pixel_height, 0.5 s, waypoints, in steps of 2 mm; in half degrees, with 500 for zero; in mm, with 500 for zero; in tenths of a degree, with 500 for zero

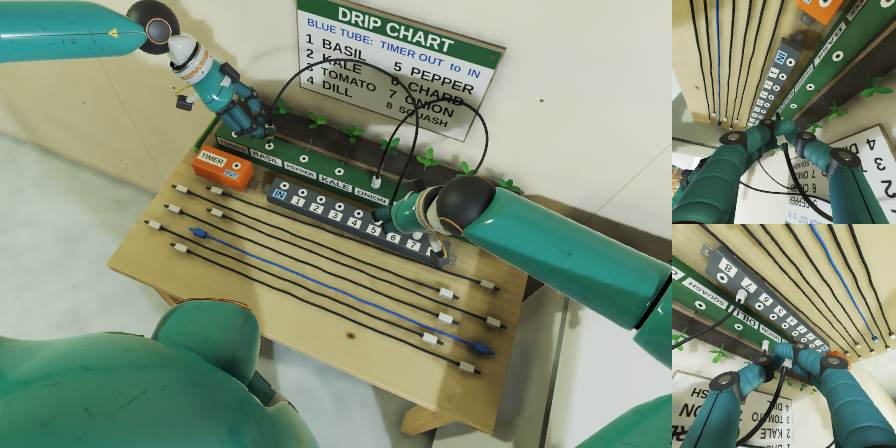R 122 650 374, -21 87 45, -90 1 -44, 0, tips 0 -8 145, 12 -2 143, -12 14 147. L -109 625 535, 58 81 -5, 0 6 100, 0, tips 0 9 145, 12 3 141, -12 -13 147. Base. Camera 1567, 3 88 48, 100 -3 0

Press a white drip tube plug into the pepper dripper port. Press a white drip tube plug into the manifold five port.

R386212411532503492501t500527483i500485491m500469483 L290137425527498483500t500474484i500512493m500532482
